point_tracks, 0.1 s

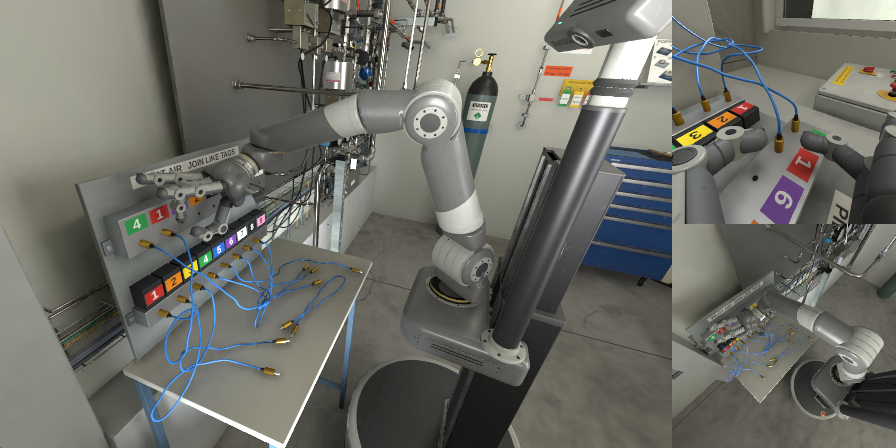R -315 7 634, -52 74 -42, -13 -56 -82, 35, tips 0 -30 158, 30 120 161, 0 28 160, -30 125 157. Camera 1353, 6 -89 -45
0: (223.8, 186.5, 0.684)
1: (192.2, 233.0, 0.656)
2: (178.0, 218.7, 0.611)
3: (0.000, -0.030, 0.158)
4: (0.030, 0.120, 0.161)
5: (0.000, 0.028, 0.160)
6: (-0.030, 0.125, 0.157)

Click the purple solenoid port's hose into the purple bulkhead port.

0: (230.9, 172.7, 0.663)
1: (206.8, 223.9, 0.653)
2: (190.8, 212.7, 0.604)
4: (0.030, 0.123, 0.158)
